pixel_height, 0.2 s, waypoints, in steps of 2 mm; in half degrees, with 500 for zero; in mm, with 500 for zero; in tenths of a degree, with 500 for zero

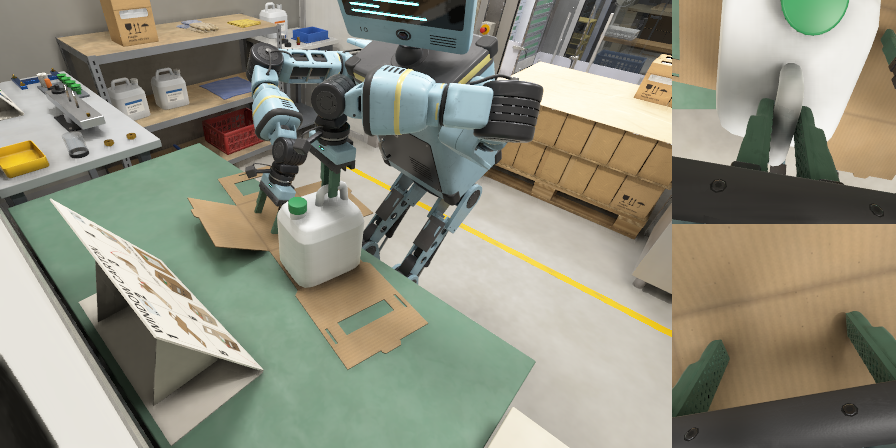R -165 678 855, -32 92 -21, -55 0 83, 97. L 7 479 720, -1 100 -1, -55 0 84, 18. Base. Camera 1503, 3 63 78, 100 -4 0

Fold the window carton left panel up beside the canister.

R261206434498500502494 L329187513500500500482
